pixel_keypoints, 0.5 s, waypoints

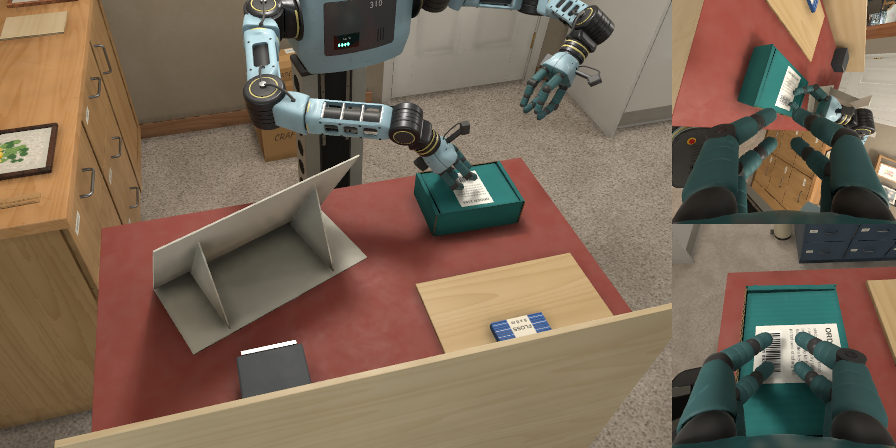R 291 -112 1322, 67 42 61, 19 70 -69, 22, tips 18 -19 131, 19 19 131, -19 19 130, -19 -19 131. L 450 -265 1316, -57 81 10, -49 -24 -84, 15, tips 19 16 131, 19 -15 131, -19 -15 131, -19 16 131. Base. Camera 975, 0 -69 -72

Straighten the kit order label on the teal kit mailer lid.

R591351470617382478624413462t500486500i500514500m500515501r500486500 L727261500692317488699335511t500517500i500482500m500482500r500518500 B500500500
